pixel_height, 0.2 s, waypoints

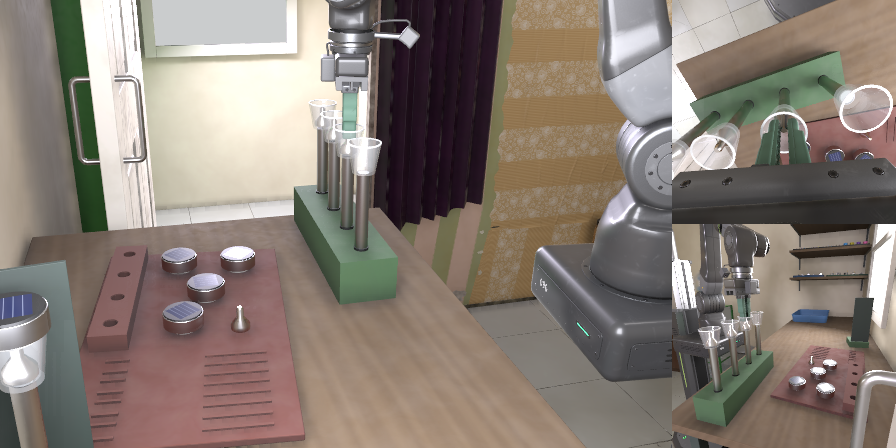R 25 291 1064, 0 100 1, 2 1 -100, 8. Camera 527, 1 39 92, 100 -1 0

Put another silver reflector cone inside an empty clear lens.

R348129236500500500515
